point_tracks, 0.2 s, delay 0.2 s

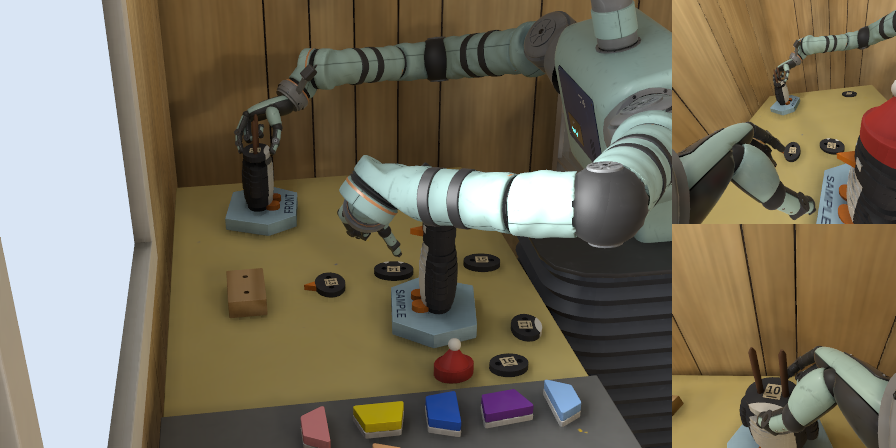R -147 -139 1763, -9 93 -35, -99 -4 15, 31, tips 13 8 104, 13 66 105, 6 38 52. L 58 25 1395, 38 61 70, 69 31 -65, 44, tips 13 0 104, 13 -77 105, 5 -36 62. Base. Camera 805, -2 -89 -45
0: (262.5, 89.7, 1.805)
1: (268.2, 147.8, 1.759)
2: (241.1, 147.0, 1.767)
3: (0.013, 0.008, 0.104)
4: (0.013, 0.066, 0.105)
5: (0.006, 0.038, 0.052)
10: (343.7, 187.9, 1.312)
11: (390.8, 247.5, 1.374)
12: (358.9, 233.4, 1.416)
13: (0.013, 0.000, 0.104)
14: (0.013, -0.077, 0.105)
15: (0.005, -0.036, 0.062)
base: (0.000, 0.000, 0.000)

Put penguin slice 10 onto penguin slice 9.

0: (263.1, 95.2, 1.810)
1: (265.0, 153.2, 1.765)
2: (245.9, 152.7, 1.771)
3: (0.013, 0.020, 0.104)
4: (0.014, 0.054, 0.103)
10: (343.8, 188.0, 1.311)
11: (390.9, 247.6, 1.374)
12: (359.0, 233.4, 1.416)
13: (0.013, -0.001, 0.104)
14: (0.013, -0.078, 0.105)
